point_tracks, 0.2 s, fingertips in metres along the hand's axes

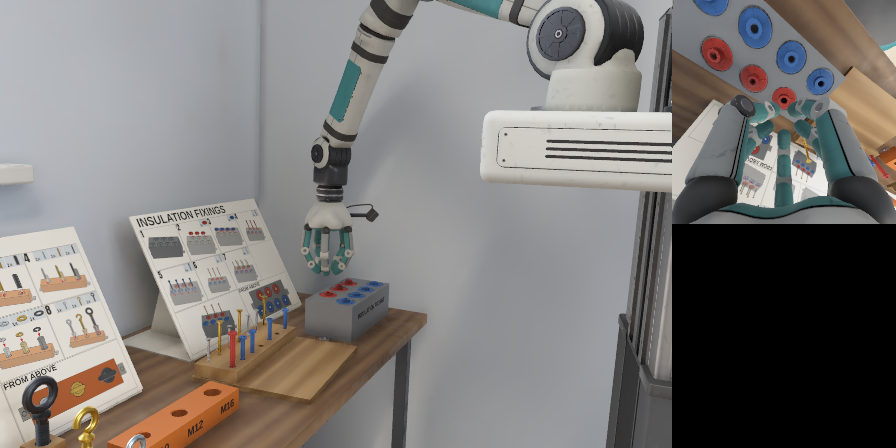R -19 96 1255, -3 99 16, -69 9 -72, 27, tips 0 -21 146, 20 -6 146, 13 17 146, -13 17 146, -21 -7 146. Base. Camera 432, 3 -99 -15
0: (328.2, 212.9, 1.236)
1: (333.8, 264.7, 1.272)
2: (319.2, 267.8, 1.239)
3 thumb: (0.000, -0.021, 0.146)
4 index: (0.020, -0.006, 0.146)
5 middle: (0.013, 0.017, 0.146)
6 ring: (-0.013, 0.017, 0.146)
7 little: (-0.021, -0.007, 0.146)
base: (0.000, 0.000, 0.000)

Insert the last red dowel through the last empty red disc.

0: (316.2, 214.5, 1.192)
1: (322.3, 268.1, 1.228)
2: (306.8, 271.5, 1.194)
4 index: (0.021, -0.007, 0.146)
5 middle: (0.012, 0.017, 0.146)
7 little: (-0.020, -0.007, 0.146)
